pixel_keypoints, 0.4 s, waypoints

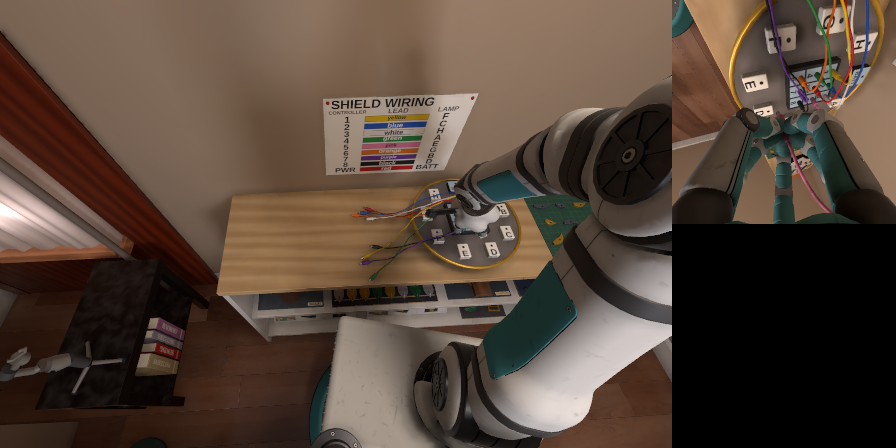R 368 -6 792, 37 26 89, 75 -65 -12, 5, tips 0 -11 143, 10 -3 142, 7 8 143, -6 8 143, -10 -3 142. Base. Camera 864, 0 -53 -85

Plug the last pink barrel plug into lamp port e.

R636500562630522554639511553t500518488i476508481m483479479r516479480l525508480 B500500500
